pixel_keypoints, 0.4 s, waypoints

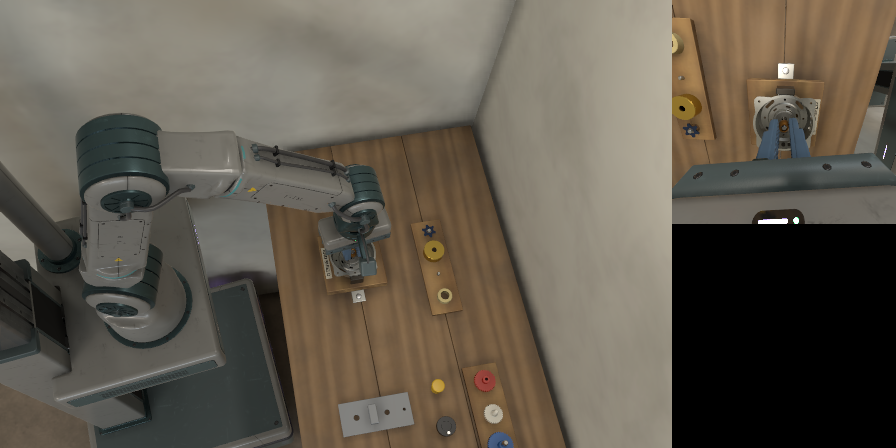R 30 47 1218, 0 41 91, -96 27 -12, 13. Camera 2053, 1 -40 -91

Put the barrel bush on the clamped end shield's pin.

R518501509521540508510544509
